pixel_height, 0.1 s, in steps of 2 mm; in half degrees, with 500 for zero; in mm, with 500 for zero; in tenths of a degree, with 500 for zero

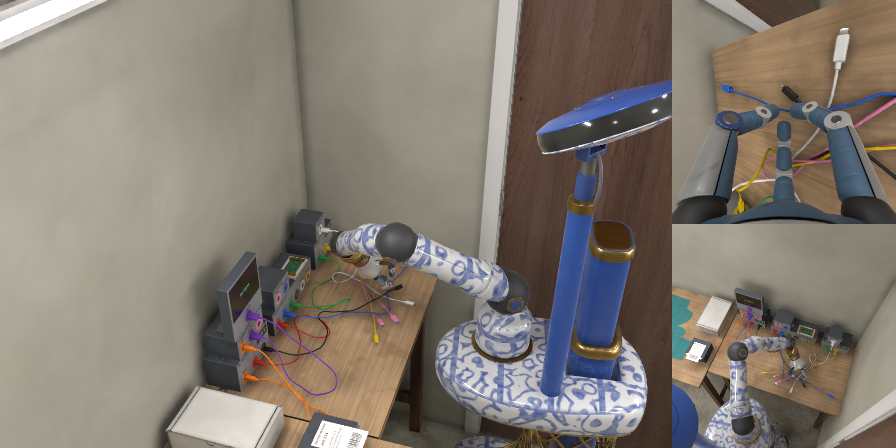R 103 1299 1714, 53 77 36, -63 64 -44, 15, tips 0 -15 147, 14 8 146, -13 8 147. Base. Camera 2189, -2 54 84, 100 4 0

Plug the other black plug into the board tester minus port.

R389279441491500513492t500505500i496498500m504497500 B500500500
